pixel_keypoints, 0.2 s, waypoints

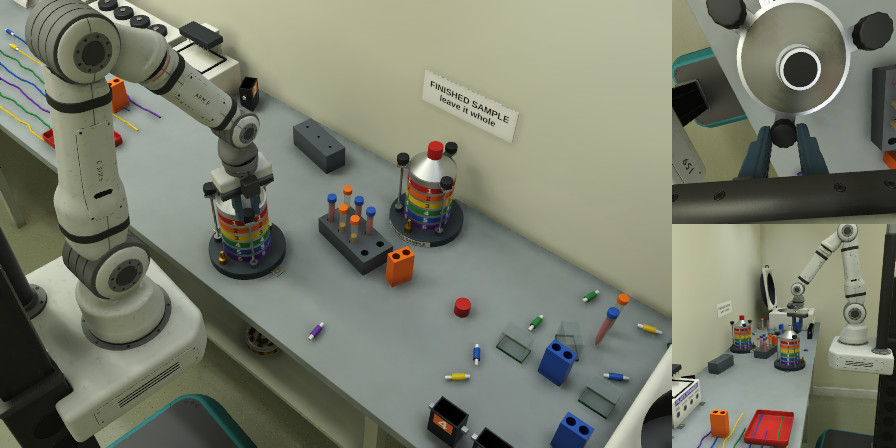R -180 -27 1419, 1 69 73, 85 -39 36, 25. Base. Camera 1203, 0 -69 -72

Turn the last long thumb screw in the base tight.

R405414500406479506416479495 B500500500
